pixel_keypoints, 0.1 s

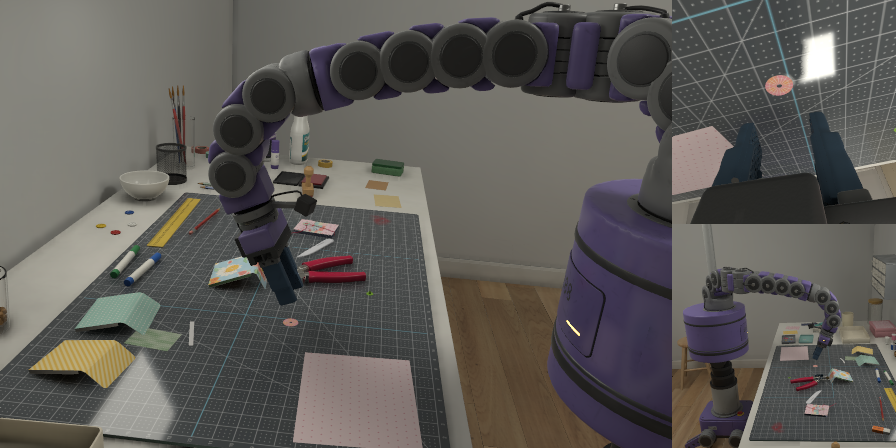R -75 106 993, 35 89 30, 14 -36 92, 40. Base. Camera 524, 7 -93 -35

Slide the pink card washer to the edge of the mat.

R423503500451612499457587500 B500500500
